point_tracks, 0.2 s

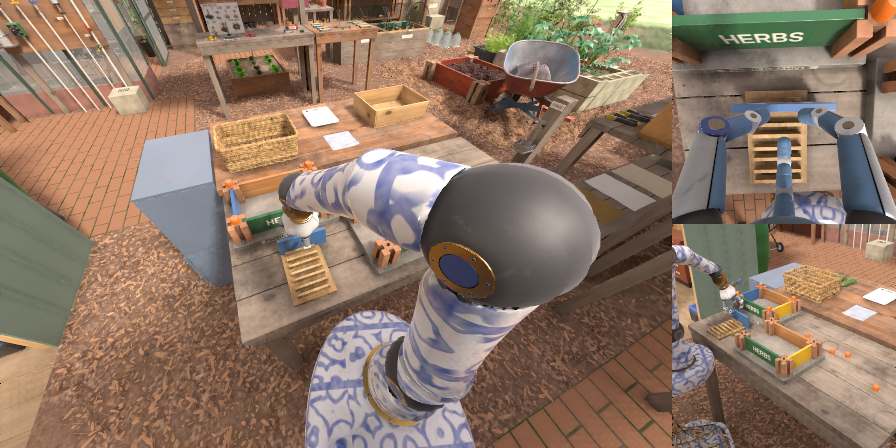R -101 22 655, -12 32 94, 97 22 5, 38, tips 0 -27 146, 23 13 146, -23 14 147. Base. Camera 642, 0 -64 -77
0: (299.5, 216.1, 0.543)
1: (290.9, 228.5, 0.654)
2: (310.2, 232.8, 0.657)
3: (0.000, -0.027, 0.146)
4: (0.023, 0.013, 0.146)
5: (-0.023, 0.014, 0.147)
base: (0.000, 0.000, 0.000)

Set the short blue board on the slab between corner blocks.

0: (299.5, 215.8, 0.549)
1: (291.0, 228.2, 0.660)
2: (310.1, 232.4, 0.663)
